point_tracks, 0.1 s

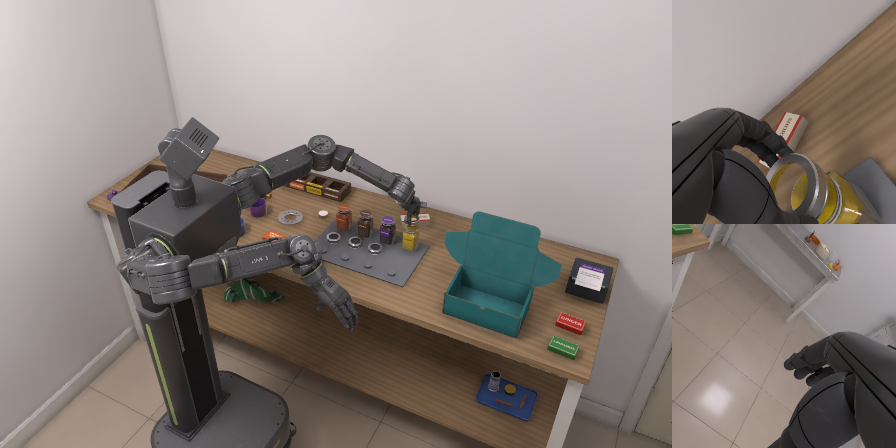R 3 222 1456, 2 81 59, 87 28 -41, 81, tips 13 -10 103, 18 89 104, 3 90 105, -11 90 102, -24 88 86. L 267 -19 2073, 2 81 59, -43 54 -73, 47, tips 13 -8 105, 20 -68 105, 5 -69 105, -8 -36 47, -18 -35 43. Base. Camera 1348, -2 -81 -59
0: (335.2, 276.3, 1.385)
1: (318.6, 306.2, 1.476)
2: (354.1, 320.2, 1.435)
3: (0.013, -0.010, 0.103)
4: (0.018, 0.089, 0.104)
5: (0.003, 0.090, 0.105)
6: (-0.011, 0.090, 0.102)
7: (-0.024, 0.088, 0.086)
10: (413.0, 188.7, 2.003)
11: (407.9, 222.7, 2.049)
12: (414.3, 212.5, 2.098)
13: (0.013, -0.008, 0.105)
14: (0.020, -0.068, 0.105)
15: (0.005, -0.069, 0.105)
16: (-0.008, -0.036, 0.047)
17: (-0.018, -0.035, 0.043)
base: (0.000, 0.000, 0.000)

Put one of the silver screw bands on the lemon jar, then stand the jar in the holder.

0: (335.2, 276.3, 1.385)
1: (318.7, 306.2, 1.477)
2: (354.1, 320.2, 1.435)
10: (412.7, 194.2, 2.015)
11: (408.3, 226.8, 2.066)
12: (413.3, 218.7, 2.105)
13: (0.014, -0.024, 0.103)
14: (0.019, -0.060, 0.105)
15: (0.005, -0.060, 0.103)
17: (-0.018, -0.034, 0.043)
